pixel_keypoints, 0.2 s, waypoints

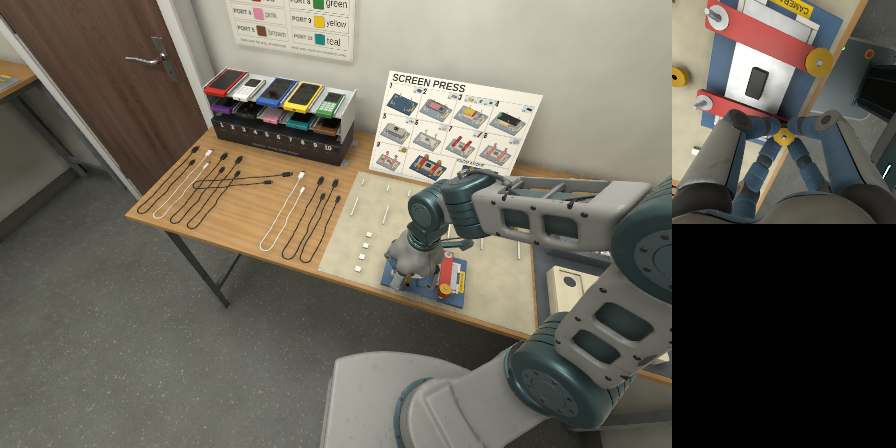R 167 124 699, 0 59 80, -66 60 -44, 19, tips 0 -19 157, 19 0 157, 0 20 157, -19 0 157. Base. Camera 691, 0 -60 -80

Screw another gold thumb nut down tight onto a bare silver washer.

R580536499574577485563575512t500514493i478500488m500480489r522500488 B500500500
